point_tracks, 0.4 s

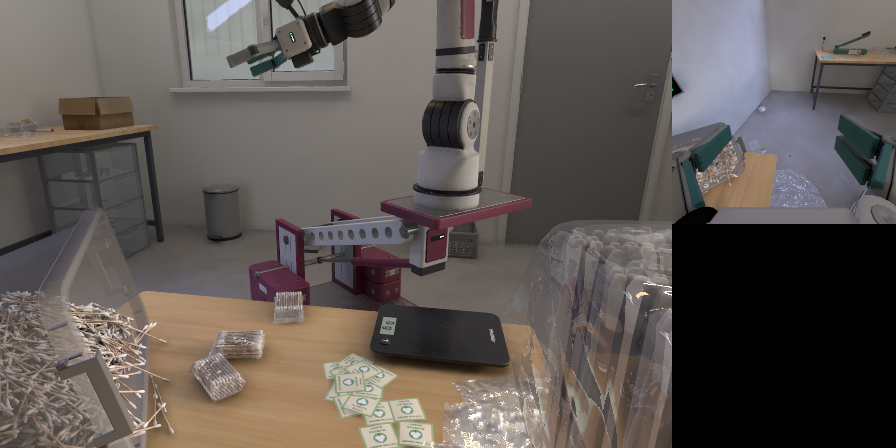R -185 -306 880, -93 32 19, 10 -28 95, 120. Camera 429, -1 -96 -29
0: (295.5, 38.9, 0.857)
1: (226.7, 61.6, 0.814)
2: (248.9, 65.5, 0.947)

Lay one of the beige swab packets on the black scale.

0: (295.1, 43.0, 0.857)
1: (231.1, 67.6, 0.827)
2: (243.7, 69.8, 0.921)
